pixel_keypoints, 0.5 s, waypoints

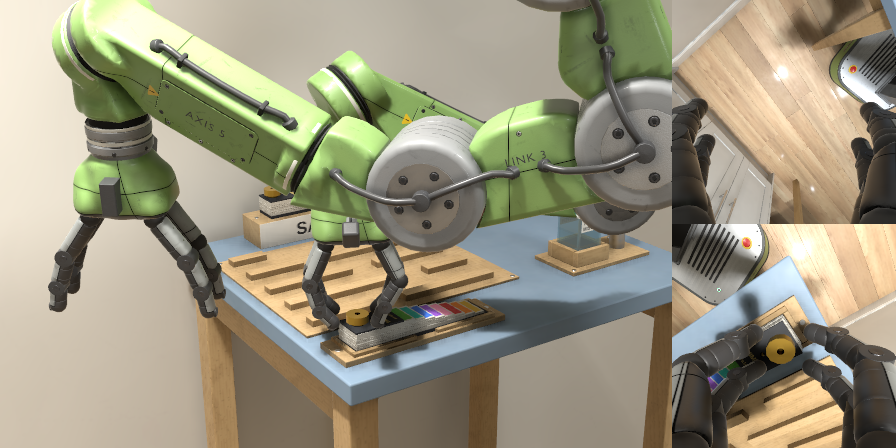R 22 100 1131, 3 94 34, -100 3 2, 34, tips 19 -25 147, 18 25 147, -18 25 147, -18 -25 147. L -193 67 956, 2 91 42, 99 3 -11, 126, tips 18 74 147, 18 -74 147, -18 -74 147, -18 74 147. Base. Camera 1368, -3 -94 -34

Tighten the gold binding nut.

R516482500533615519503642480t500501500i500501500m500501500r500499500 L289431500 B500500500
